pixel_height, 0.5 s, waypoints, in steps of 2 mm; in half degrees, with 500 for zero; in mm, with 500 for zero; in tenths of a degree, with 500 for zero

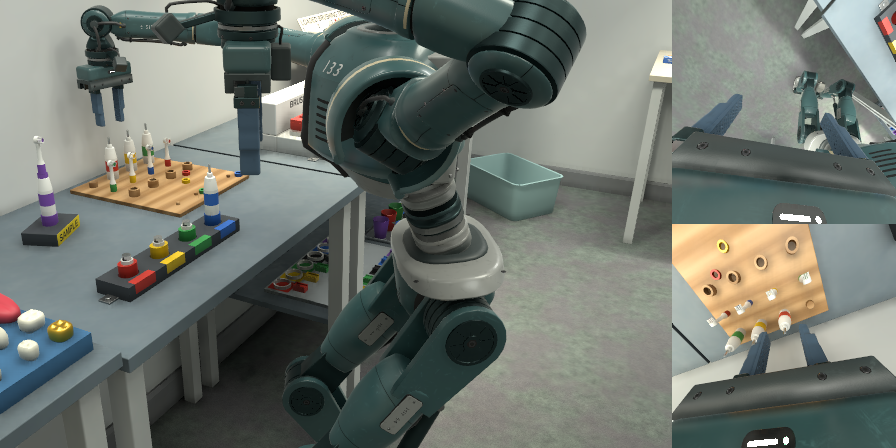R -497 425 1535, 0 100 0, -58 0 -81, 41. L -92 243 767, 0 100 0, -8 0 100, 110. Base. Camera 1381, 1 40 92, 100 -1 0

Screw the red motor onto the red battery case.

R106126466500481500500 L251145569500500500500 B500500500
